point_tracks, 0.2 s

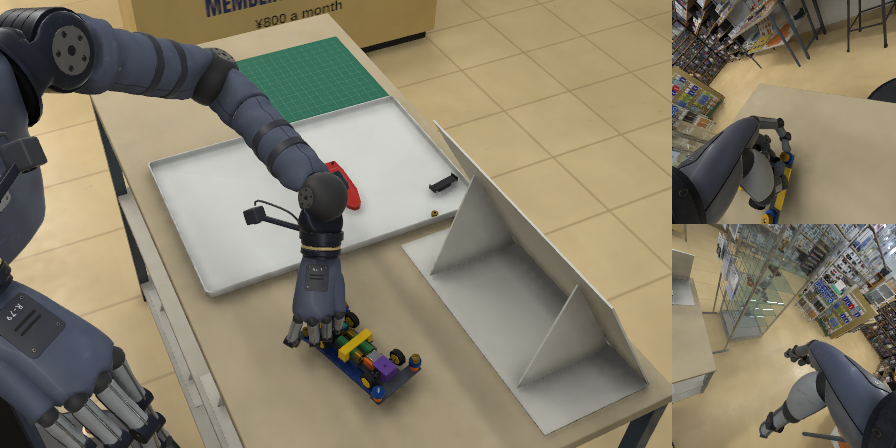R -190 149 623, 0 71 70, 90 30 -30, 96, tips 15 -12 123, 21 106 124, 4 106 125, -13 107 122, -28 104 102. L -42 172 1221, 0 71 70, 8 -70 71, 0, tips 9 -36 106, 28 -57 108, 7 -44 74, -10 -41 66, -22 -40 59. Base. Camera 1010, 0 -71 -70
0: (55.6, 315.5, 0.539)
1: (34.8, 385.4, 0.640)
2: (154.6, 440.2, 0.605)
3: (0.015, -0.012, 0.123)
4: (0.021, 0.106, 0.124)
5: (0.004, 0.106, 0.125)
6: (-0.013, 0.107, 0.122)
7: (-0.028, 0.104, 0.102)
10: (306.0, 282.9, 1.137)
11: (308.7, 329.2, 1.228)
12: (307.4, 339.5, 1.214)
13: (0.009, -0.036, 0.106)
14: (0.028, -0.057, 0.108)
15: (0.007, -0.044, 0.074)
16: (-0.010, -0.041, 0.066)
17: (-0.022, -0.040, 0.059)
base: (0.000, 0.000, 0.000)

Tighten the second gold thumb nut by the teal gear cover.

0: (55.9, 315.3, 0.539)
1: (35.0, 385.2, 0.640)
2: (154.9, 440.0, 0.605)
10: (306.1, 283.0, 1.137)
11: (309.0, 328.4, 1.230)
12: (307.4, 340.7, 1.213)
13: (0.013, -0.033, 0.106)
14: (0.025, -0.061, 0.108)
15: (0.007, -0.044, 0.073)
16: (-0.010, -0.041, 0.065)
